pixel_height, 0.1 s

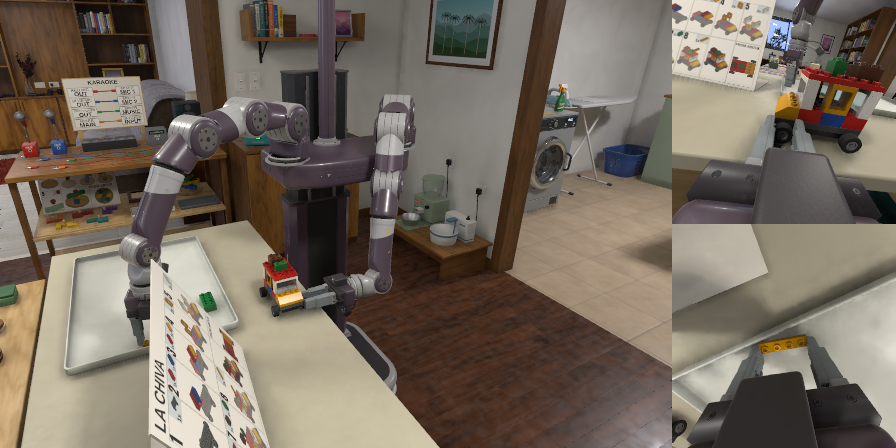R -409 644 799, 0 100 0, -98 0 -21, 63. L -74 640 943, -89 -1 -46, -46 1 89, 27. Base. Camera 662, 0 41 91, 100 -1 0

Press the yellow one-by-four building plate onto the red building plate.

R156327040500500500490 L305299021500500500473 B500500500
